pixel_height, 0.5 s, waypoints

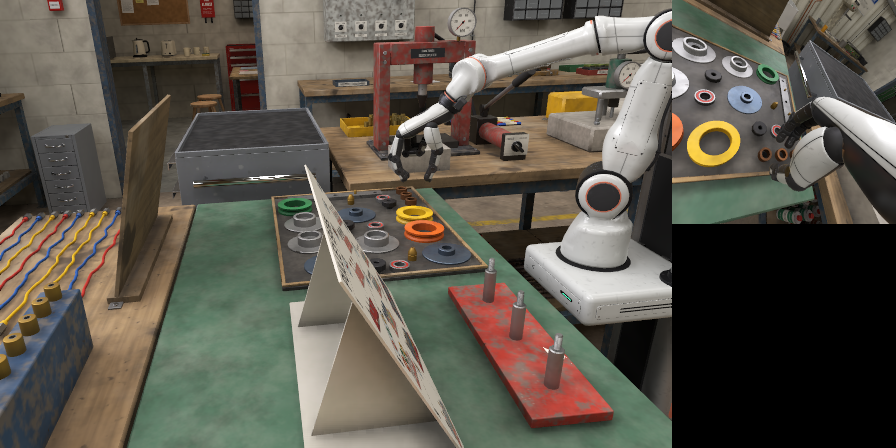R 206 409 1361, 1 100 -1, -94 1 33, 41, tips 21 35 176, 34 97 178, 9 97 178, -14 57 94, -31 55 84. Base. Camera 501, -1 37 93, 100 3 0

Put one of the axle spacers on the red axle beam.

R415181072501505500499t500500500i500500500m500499500r500500500l500500500 B500500500
